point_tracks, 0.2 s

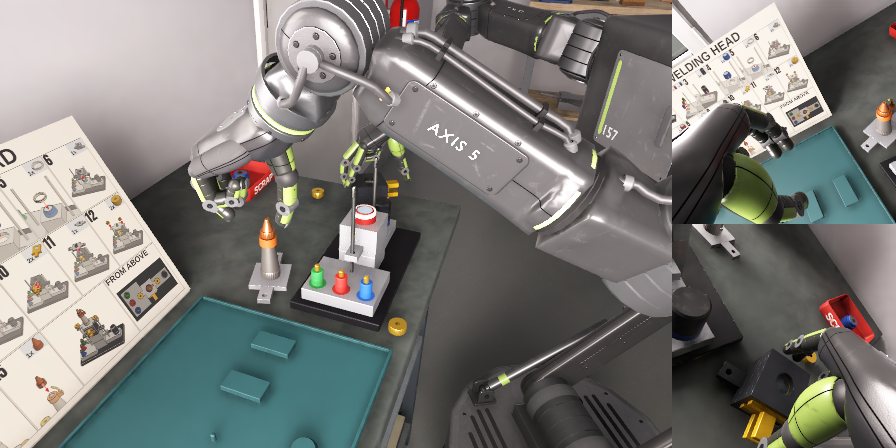R 80 -89 980, 0 85 53, -99 8 -13, 96, tips 15 -12 123, 24 106 124, 7 106 125, -10 40 66, -21 39 60. L -83 -16 517, 5 75 66, 93 20 -30, 44, tips 15 -17 124, 24 -76 125, 6 -76 126, -10 -41 66, -21 -39 59. Base. Camera 507, 1 -85 -53
0: (378.7, 119.6, 0.917)
1: (404.2, 175.9, 0.988)
2: (346.7, 180.0, 0.972)
3: (0.015, -0.012, 0.123)
4: (0.024, 0.106, 0.124)
5: (0.007, 0.106, 0.125)
6: (-0.010, 0.040, 0.066)
7: (-0.021, 0.039, 0.060)
10: (233.1, 103.4, 0.437)
11: (282.9, 214.0, 0.507)
12: (228.1, 202.1, 0.526)
13: (0.015, -0.017, 0.124)
14: (0.024, -0.076, 0.125)
15: (0.006, -0.076, 0.126)
16: (-0.010, -0.041, 0.066)
17: (-0.021, -0.039, 0.059)
base: (0.000, 0.000, 0.000)

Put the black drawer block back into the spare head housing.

0: (378.7, 123.5, 0.920)
1: (400.3, 179.7, 0.991)
2: (350.6, 183.2, 0.977)
3: (0.015, 0.001, 0.124)
4: (0.024, 0.093, 0.125)
5: (0.007, 0.094, 0.125)
6: (-0.010, 0.040, 0.065)
13: (0.015, -0.016, 0.125)
